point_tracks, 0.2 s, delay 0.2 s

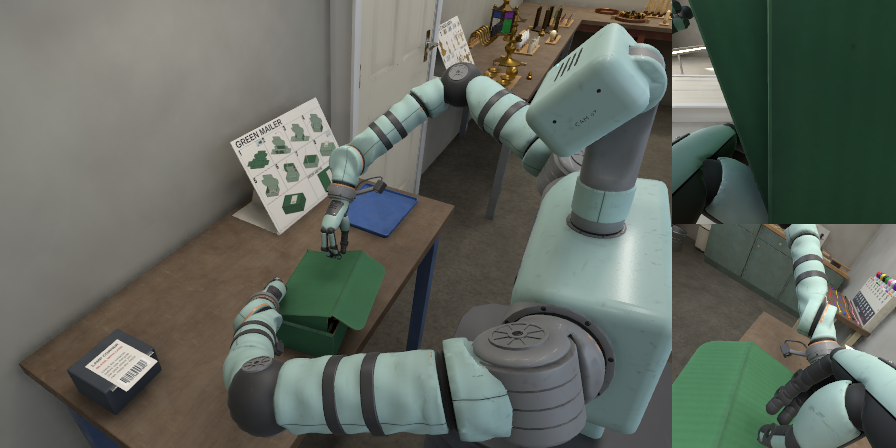R 9 62 992, 17 90 40, -63 41 -66, 9, tips 12 29 104, 18 50 106, 4 50 105. L -164 169 1033, -45 24 86, -54 69 -48, 22, tips 12 -22 104, 18 -57 106, 4 -57 105. Base. Camera 804, 0 -81 -58
0: (329.4, 201.0, 0.944)
1: (342.9, 247.9, 1.001)
2: (334.8, 253.7, 0.982)
3: (0.012, 0.029, 0.104)
4: (0.018, 0.050, 0.106)
5: (0.004, 0.050, 0.105)
10: (282.6, 290.5, 0.929)
11: (258.7, 303.2, 1.022)
12: (270.0, 289.2, 1.043)
13: (0.012, -0.022, 0.104)
14: (0.018, -0.057, 0.106)
15: (0.004, -0.057, 0.105)
base: (0.000, 0.000, 0.000)

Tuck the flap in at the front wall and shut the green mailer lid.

0: (331.9, 192.9, 0.895)
1: (356.7, 241.4, 0.941)
2: (348.3, 248.3, 0.923)
3: (0.013, 0.028, 0.105)
5: (0.003, 0.051, 0.105)
10: (282.6, 290.7, 0.930)
11: (258.7, 303.3, 1.023)
12: (270.0, 289.3, 1.043)
14: (0.018, -0.056, 0.105)
15: (0.004, -0.056, 0.105)
